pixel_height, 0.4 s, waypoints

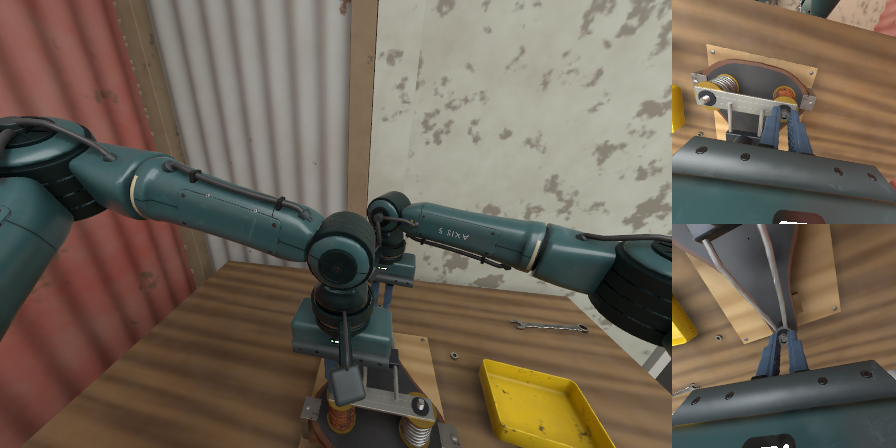R 93 349 382, 0 100 1, -95 0 30, 12. L 8 323 205, 0 100 1, -98 0 21, 12. Base. Camera 468, 0 40 92, 100 0 0

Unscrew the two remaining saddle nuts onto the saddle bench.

R380304118499403499488 L341382146500403499488 B500500500
